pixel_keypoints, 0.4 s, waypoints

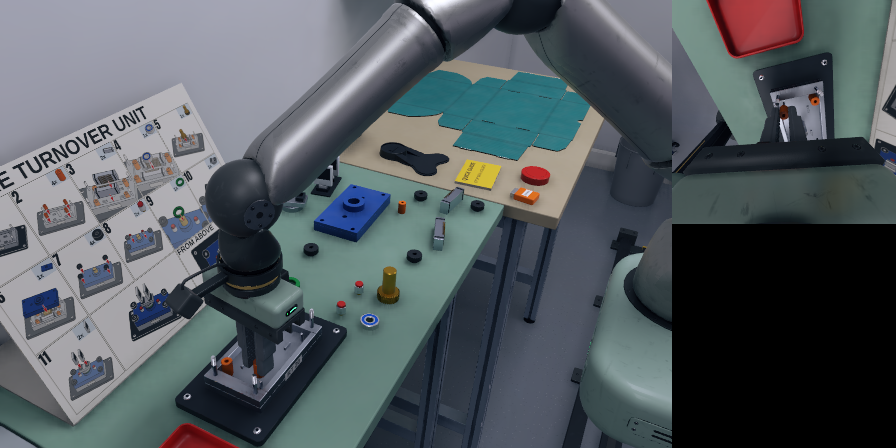R -93 161 736, -1 84 55, -80 -33 50, 12. Base. Camera 1467, 1 -84 -54

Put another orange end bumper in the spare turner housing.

R415592507428714511416703502 B500500500
